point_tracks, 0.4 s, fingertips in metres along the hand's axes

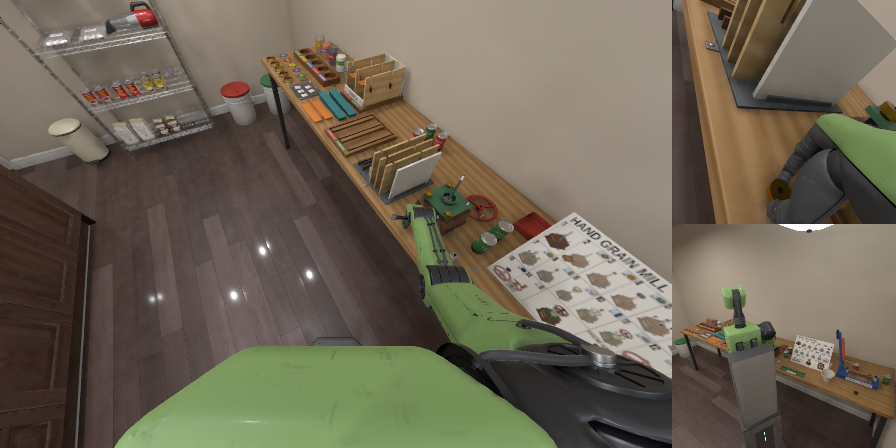R 291 -5 932, 0 53 85, 30 -81 51, 9, tips 15 29 124, 16 63 126, 7 44 68, -10 41 61. Base. Head 0 58. Camera 803, 0 -53 -85
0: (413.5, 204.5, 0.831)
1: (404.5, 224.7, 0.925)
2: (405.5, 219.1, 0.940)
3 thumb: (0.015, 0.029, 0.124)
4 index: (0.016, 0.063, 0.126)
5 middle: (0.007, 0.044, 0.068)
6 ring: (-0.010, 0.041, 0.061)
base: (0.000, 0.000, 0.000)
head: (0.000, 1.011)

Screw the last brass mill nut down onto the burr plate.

0: (416.4, 198.7, 0.804)
1: (406.9, 219.2, 0.901)
2: (407.7, 215.3, 0.911)
3 thumb: (0.016, 0.041, 0.121)
4 index: (0.017, 0.051, 0.122)
5 middle: (0.007, 0.044, 0.065)
6 ring: (-0.010, 0.042, 0.057)
